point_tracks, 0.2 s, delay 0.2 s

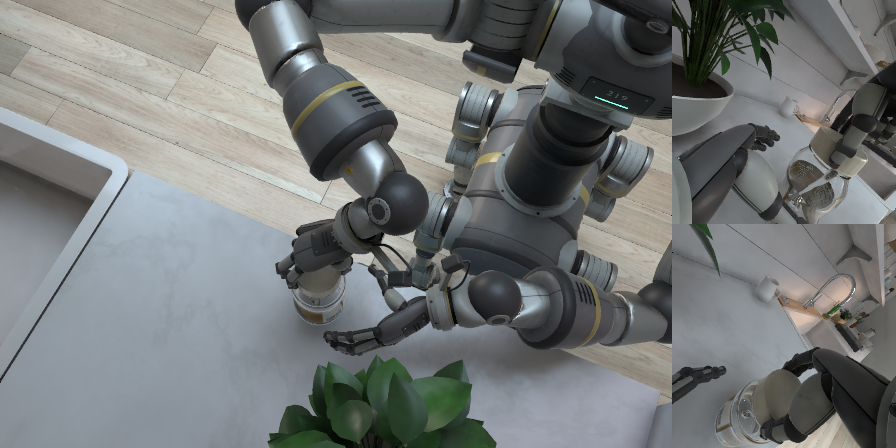R -24 70 910, 0 38 93, -99 15 -6, 57, tips 11 5 104, 20 74 105, 5 76 105, -9 36 47, -18 35 43. L 20 112 948, -79 -33 51, 53 -78 32, 81, tips 13 20 98, 18 -98 99, 3 -99 100, -11 -99 97, -23 -96 79. Camera 1935, 0 -38 -93
0: (315.5, 243.1, 0.799)
1: (345.3, 269.3, 0.912)
2: (290.2, 278.1, 0.907)
3: (0.011, 0.005, 0.104)
4: (0.020, 0.074, 0.105)
5: (0.005, 0.076, 0.105)
6: (-0.009, 0.036, 0.047)
7: (-0.018, 0.035, 0.043)
10: (420.9, 335.8, 0.887)
11: (367.1, 272.6, 0.964)
12: (330.3, 330.1, 0.932)
13: (0.013, 0.020, 0.098)
14: (0.018, -0.098, 0.099)
15: (0.003, -0.099, 0.100)
16: (-0.011, -0.099, 0.097)
17: (-0.023, -0.096, 0.079)

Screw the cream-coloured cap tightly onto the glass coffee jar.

0: (284.5, 252.7, 0.775)
1: (313.5, 277.4, 0.889)
2: (268.8, 288.3, 0.883)
3: (0.015, 0.041, 0.096)
4: (0.018, 0.054, 0.103)
5: (0.005, 0.057, 0.102)
6: (-0.009, 0.036, 0.046)
10: (439.1, 345.9, 0.872)
11: (383.0, 280.8, 0.949)
12: (346.1, 339.5, 0.916)
14: (0.017, -0.098, 0.099)
16: (-0.011, -0.100, 0.096)
17: (-0.023, -0.097, 0.079)
